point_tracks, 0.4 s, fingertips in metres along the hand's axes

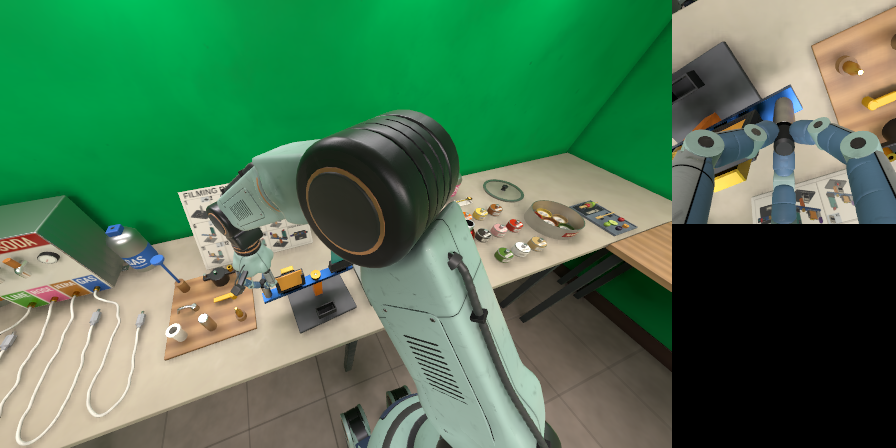R -201 159 616, 0 72 70, -83 -39 40, 10, tips 0 -13 146, 12 7 146, -11 6 145. Base. Head -19 46. Camera 1520, 0 -70 -72
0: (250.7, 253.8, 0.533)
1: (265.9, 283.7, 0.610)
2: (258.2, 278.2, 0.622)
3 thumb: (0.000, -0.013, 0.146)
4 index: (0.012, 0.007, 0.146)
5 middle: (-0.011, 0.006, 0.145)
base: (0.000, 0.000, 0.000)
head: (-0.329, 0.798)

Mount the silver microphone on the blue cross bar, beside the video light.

0: (250.9, 254.2, 0.534)
1: (265.3, 283.2, 0.614)
2: (259.3, 279.1, 0.623)
3 thumb: (0.000, -0.012, 0.145)
4 index: (0.010, 0.006, 0.145)
5 middle: (-0.009, 0.006, 0.144)
